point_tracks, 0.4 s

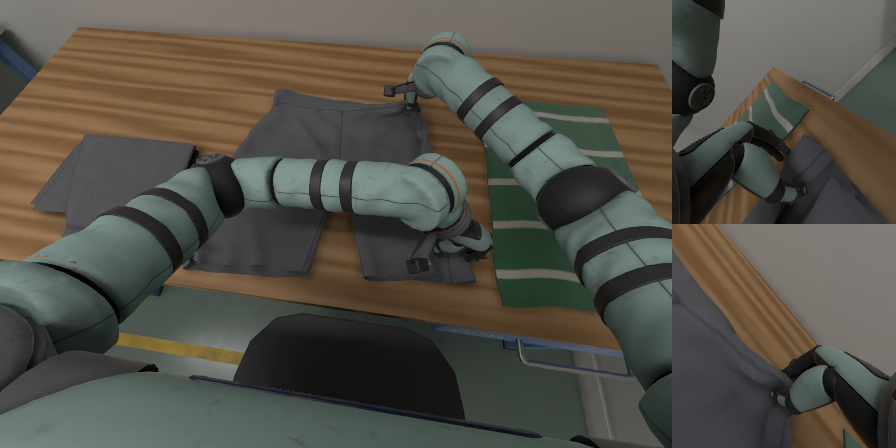R 172 -272 643, 3 42 91, 9 -91 42, 0, tips 15 36 103, 18 49 105, 4 48 105. L 206 52 473, 3 42 91, -100 -6 6, 38, tips 13 -15 105, 18 -65 105, 3 -66 105. Base. Head 8 55. Camera 1301, -3 -42 -91
0: (421.0, 59.0, 0.534)
1: (407.8, 111.1, 0.639)
2: (407.6, 104.9, 0.647)
3: (0.015, 0.036, 0.103)
4: (0.018, 0.049, 0.105)
5: (0.004, 0.048, 0.105)
10: (486.3, 224.8, 0.364)
11: (436.3, 252.1, 0.475)
12: (470.5, 254.1, 0.471)
13: (0.013, -0.015, 0.105)
14: (0.018, -0.065, 0.105)
15: (0.003, -0.066, 0.105)
base: (0.000, 0.000, 0.000)
head: (0.140, 0.962)

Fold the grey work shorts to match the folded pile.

0: (420.9, 58.9, 0.534)
1: (407.8, 111.1, 0.639)
2: (407.6, 104.9, 0.647)
3: (0.016, 0.061, 0.088)
4: (0.017, 0.030, 0.096)
5: (0.004, 0.039, 0.100)
10: (481.5, 230.8, 0.380)
11: (433.9, 255.8, 0.491)
12: (467.8, 257.8, 0.487)
13: (0.013, -0.013, 0.105)
14: (0.018, -0.066, 0.106)
